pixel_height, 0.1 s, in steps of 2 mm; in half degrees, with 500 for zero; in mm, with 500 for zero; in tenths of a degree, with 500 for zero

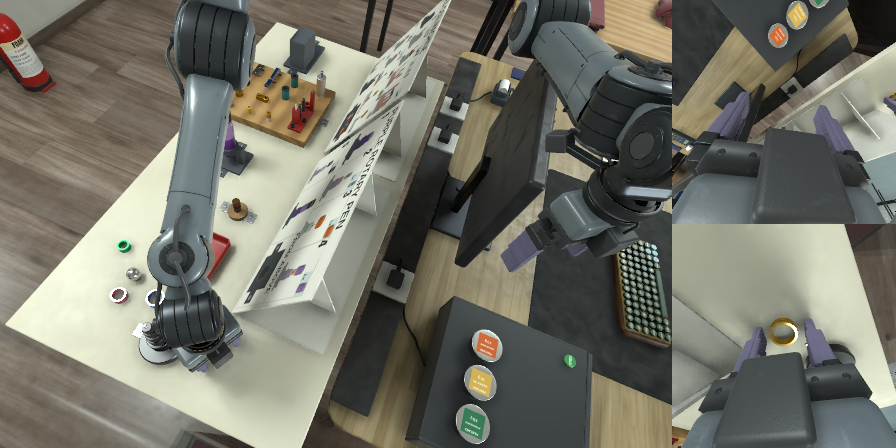R -133 716 144, 0 100 -1, -75 0 -66, 56. L 336 429 228, 0 100 0, -96 0 -28, 94. Base. Camera 1610, 10 86 51, 99 -11 0

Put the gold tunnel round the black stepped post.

R217350447500500501460 L543251590 B500500500
